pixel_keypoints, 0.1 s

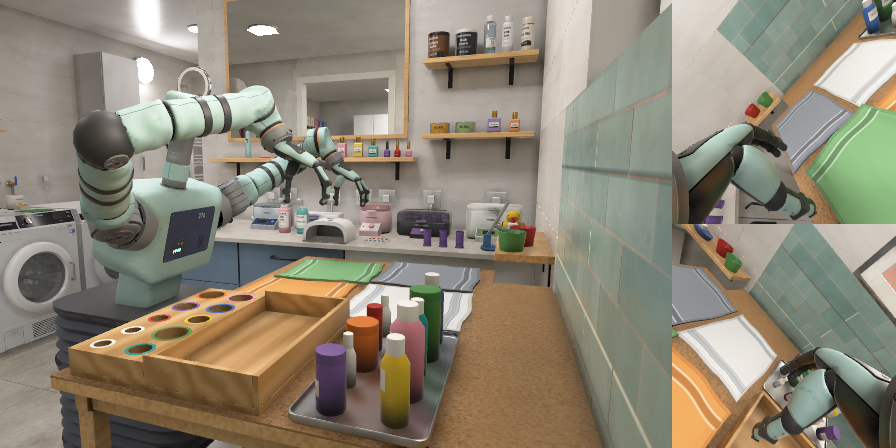R -61 -50 911, 0 99 14, 95 4 -32, 66, tips 13 0 105, 18 78 106, 3 79 105. L 39 -62 1325, 0 99 14, -95 -4 32, 66, tips 13 0 105, 18 -78 106, 3 -79 105. Base. Camera 307, 0 -99 -14

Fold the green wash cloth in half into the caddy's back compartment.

R471386537457473533487474540t500510500i500492500m500492500 L512412503500474500523475505t500491500i500507500m500507500 B500500500
